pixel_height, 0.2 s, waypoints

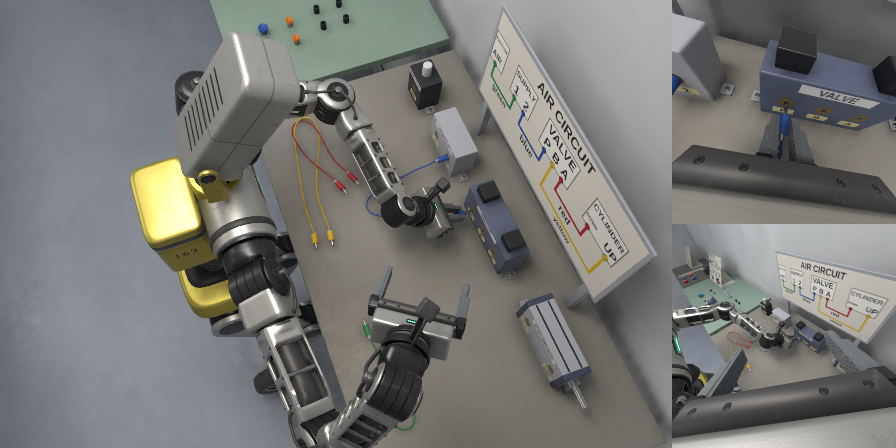R 106 881 284, 29 47 84, 95 -8 -29, 110. L 244 1305 596, 73 64 24, 32 0 -95, 14. Base. Camera 1364, -3 91 40, 100 4 0

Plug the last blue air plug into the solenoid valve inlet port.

R425283482 L459211059500500500486 B500500500
